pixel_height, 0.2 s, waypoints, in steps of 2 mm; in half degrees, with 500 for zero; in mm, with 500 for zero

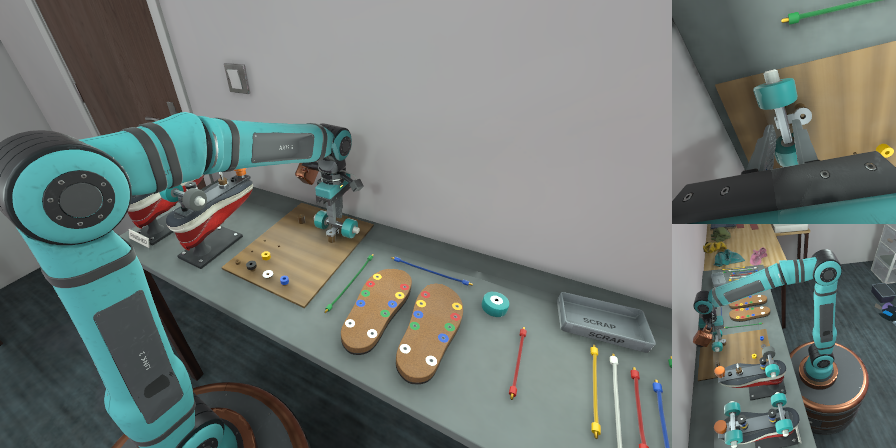R -29 538 780, 0 100 0, -51 0 -86, 24. Camera 1413, -3 59 81, 100 5 0

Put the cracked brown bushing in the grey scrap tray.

R329204457
